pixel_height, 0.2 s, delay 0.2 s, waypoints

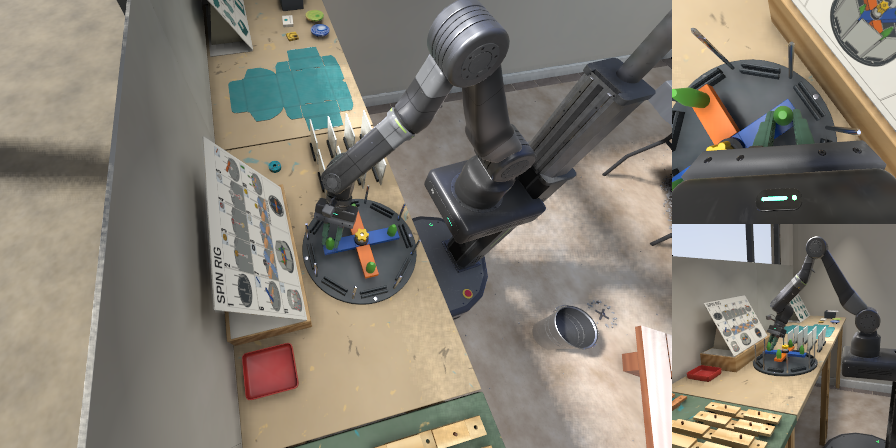R 1 835 392, -15 85 -50, -96 0 28, 25. Base. Camera 917, 2 88 47, 100 -2 0

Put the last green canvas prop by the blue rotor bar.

R330241080500501500517 B500499500
